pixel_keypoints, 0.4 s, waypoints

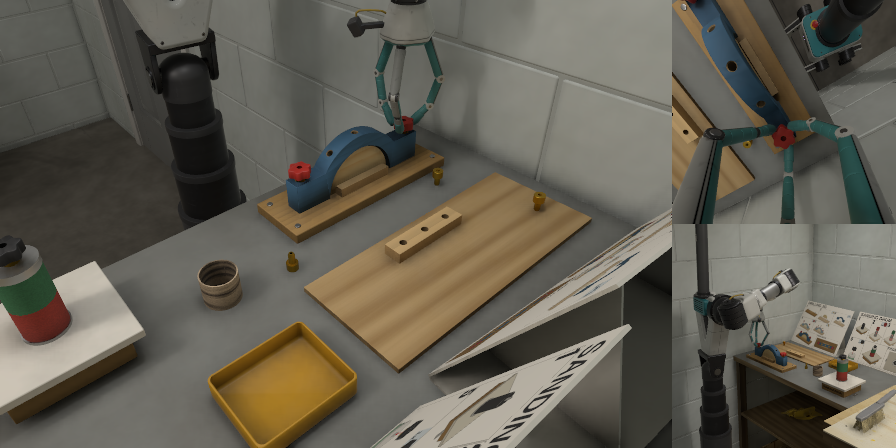R 116 -176 919, 4 79 62, 37 -59 72, 27, tips 0 -20 198, 19 2 197, -12 16 198. Camera 517, -4 -79 -62

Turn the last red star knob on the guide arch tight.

R570245499562356496570336501t500496500i503502500m497502500
